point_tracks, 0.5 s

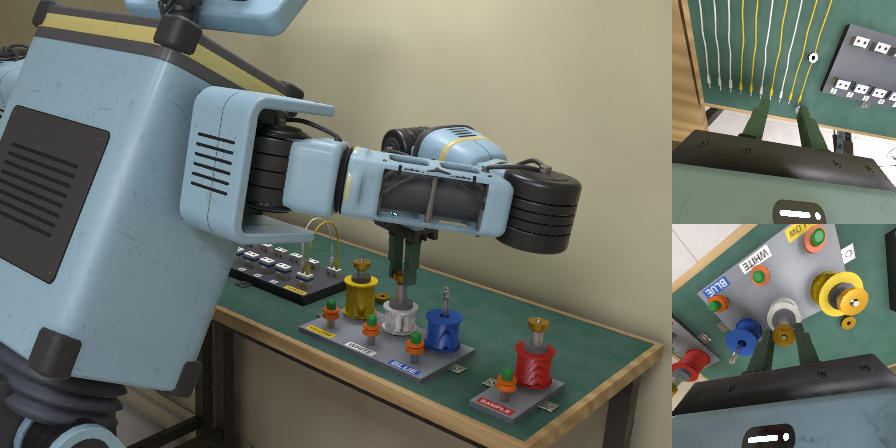R 109 82 1383, -4 95 30, -53 -28 80, 29. L -334 -94 1724, -4 95 30, 73 23 -64, 39. Base. Camera 605, 3 -95 -30
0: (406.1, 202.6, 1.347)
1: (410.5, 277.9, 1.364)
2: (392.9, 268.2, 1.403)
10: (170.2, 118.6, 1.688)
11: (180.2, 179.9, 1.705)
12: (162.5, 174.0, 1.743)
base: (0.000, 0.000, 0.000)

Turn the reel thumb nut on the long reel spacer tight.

0: (406.8, 202.6, 1.347)
1: (399.6, 274.8, 1.375)
2: (404.7, 271.2, 1.392)
10: (170.2, 118.6, 1.688)
11: (180.2, 179.8, 1.705)
12: (162.6, 173.9, 1.743)
